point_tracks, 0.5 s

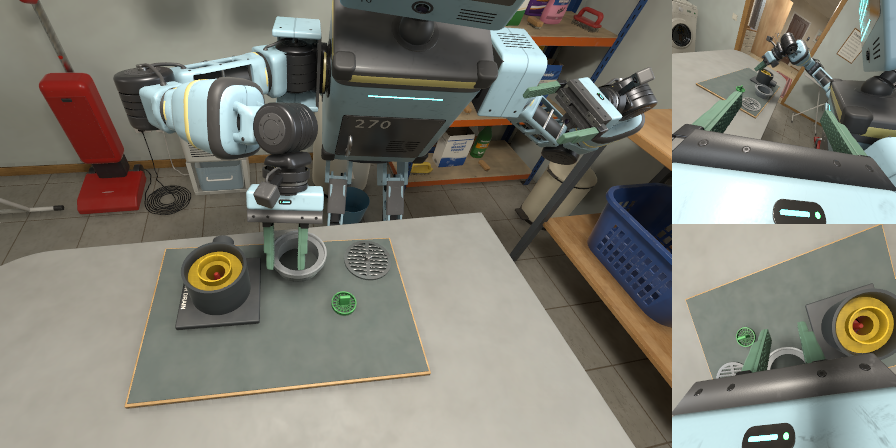R -81 60 557, -5 94 34, -100 -3 -8, 38. L 409 -212 663, -95 23 -22, -30 -86 41, 110. Base. Camera 590, 8 -67 -73
0: (285.3, 187.8, 0.515)
1: (303.0, 260.1, 0.559)
2: (266.9, 259.4, 0.554)
10: (595.3, 104.0, 0.689)
11: (528.8, 89.8, 0.689)
12: (566.2, 139.1, 0.636)
base: (0.000, 0.000, 0.000)

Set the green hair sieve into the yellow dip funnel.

0: (346.3, 212.2, 0.552)
1: (360.6, 278.5, 0.593)
2: (327.2, 279.8, 0.586)
10: (595.4, 104.0, 0.689)
11: (528.9, 89.9, 0.689)
12: (566.3, 139.1, 0.636)
